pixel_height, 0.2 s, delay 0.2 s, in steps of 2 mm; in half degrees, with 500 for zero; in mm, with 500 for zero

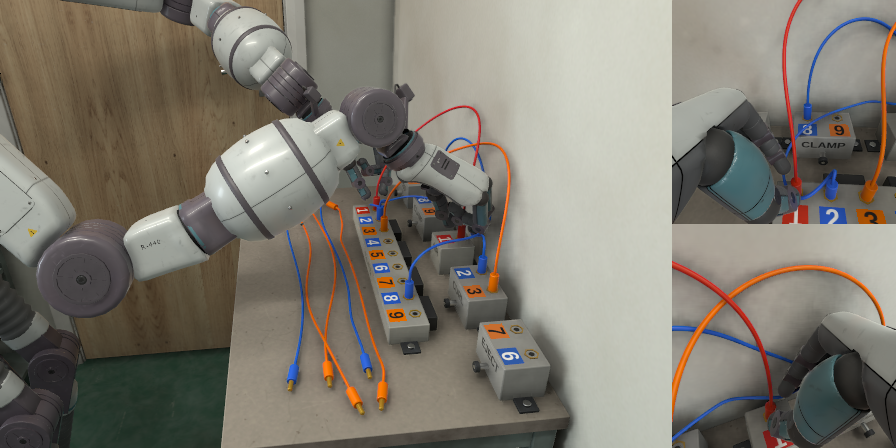R 198 440 814, 19 90 38, 85 4 -52, 8, tips 21 38 153, 24 79 155, 9 55 94. L 64 461 1001, 21 89 -40, -90 1 -44, 6, tips 22 -39 153, 24 -77 155, 9 -54 92. Camera 1372, -1 47 88, 100 2 0

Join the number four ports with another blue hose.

R444195502489496506499t500500500i500500500m500500499 L355147492512502505503t500502500i500499500m500500500
